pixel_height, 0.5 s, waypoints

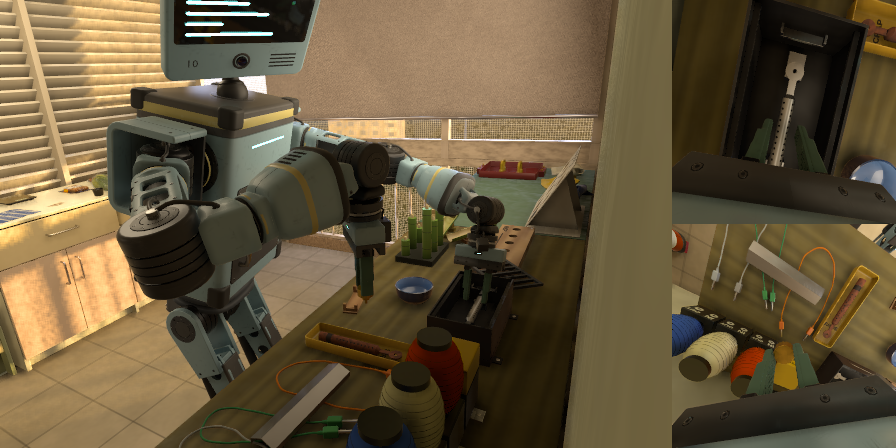R 27 339 681, -1 100 0, -17 -1 98, 26. L 304 525 952, -16 95 -26, -86 0 51, 32. Base. Camera 609, -2 32 95, 100 6 0

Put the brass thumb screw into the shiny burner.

R416277232500496499474 L467248192486483506500 B500500500
